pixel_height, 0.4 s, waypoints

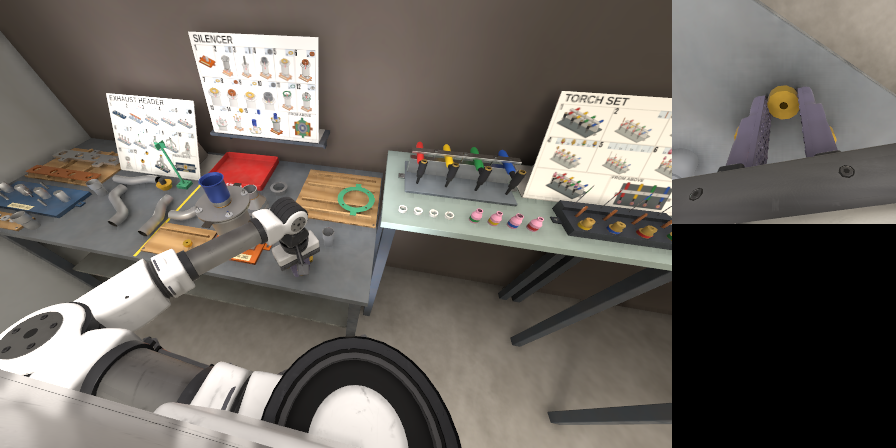R -101 583 340, 0 100 0, -84 0 -55, 24. Base. Head 11 49. Camera 609, 0 75 66, 100 0 0

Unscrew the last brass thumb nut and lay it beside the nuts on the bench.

R300269022500500500514 B500500500 E500500
